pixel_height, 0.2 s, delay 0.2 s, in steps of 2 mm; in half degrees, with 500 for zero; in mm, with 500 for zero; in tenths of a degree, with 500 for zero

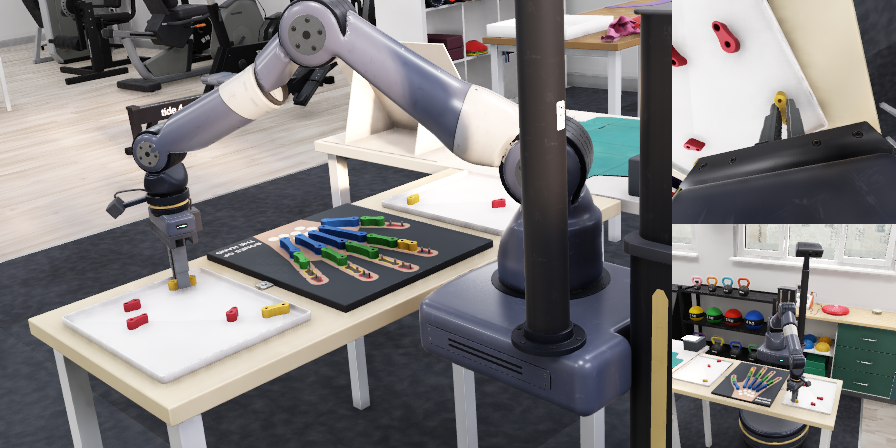R -311 553 1432, 0 100 0, -44 0 90, 10. Base. Camera 1375, -3 32 95, 100 10 0

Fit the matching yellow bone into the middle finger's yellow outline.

R187256429500507500490 B500500500
